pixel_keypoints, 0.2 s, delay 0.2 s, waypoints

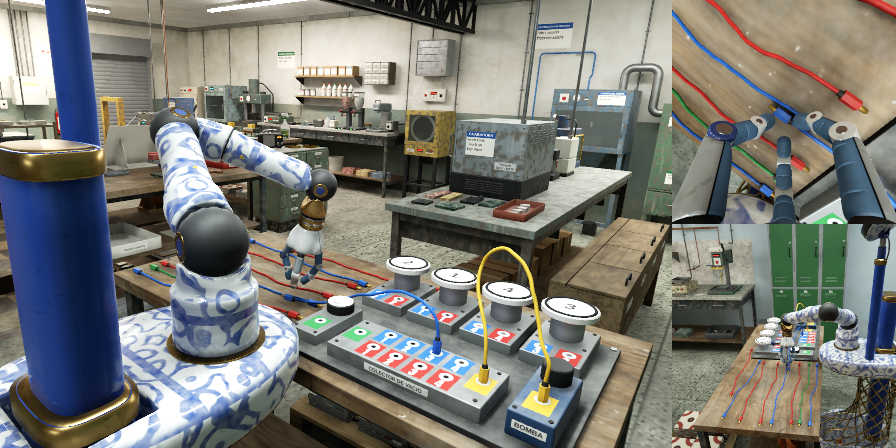R -98 134 1178, -25 88 41, 77 44 -47, 25, tips 0 -20 147, 18 10 146, -18 10 147. Base. Camera 1363, 3 -96 -26

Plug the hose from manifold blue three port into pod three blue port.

R469521505452578504463590507t500499500i500500500m500500499 B500500500
